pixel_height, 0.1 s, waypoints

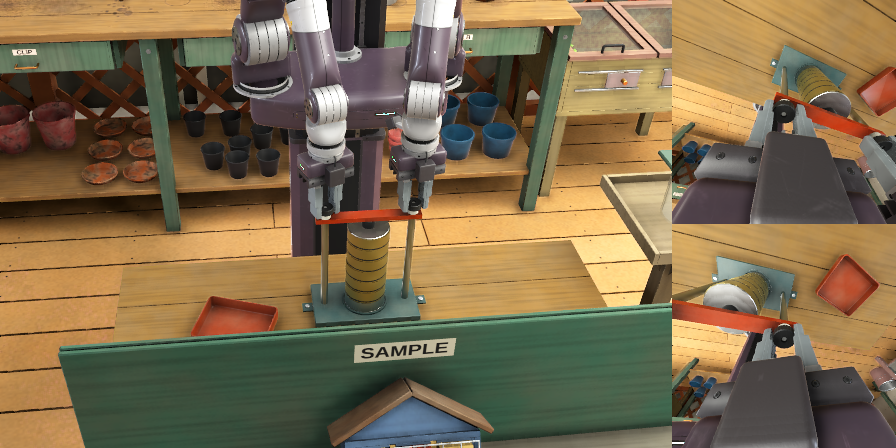R -4 905 1205, 0 100 -1, -87 0 -48, 29. L 167 903 1226, 0 100 0, -95 0 -31, 30. Base. Camera 1168, 1 62 79, 100 -2 0

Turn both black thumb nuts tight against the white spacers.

R324207264500534499492 L412202265498534500490 B500500500
